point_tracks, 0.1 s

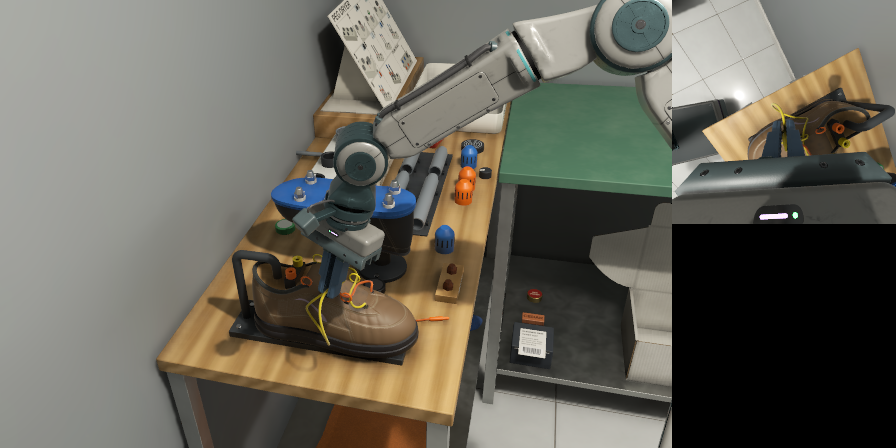R -9 94 964, -19 83 52, -77 -45 44, 7. Camera 786, -6 -83 -55
0: (344.7, 218.5, 0.902)
1: (335.9, 289.8, 0.958)
2: (322.0, 280.9, 0.970)

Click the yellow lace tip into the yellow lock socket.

0: (340.8, 208.8, 0.920)
1: (329.1, 279.1, 0.975)
2: (317.5, 273.9, 0.980)
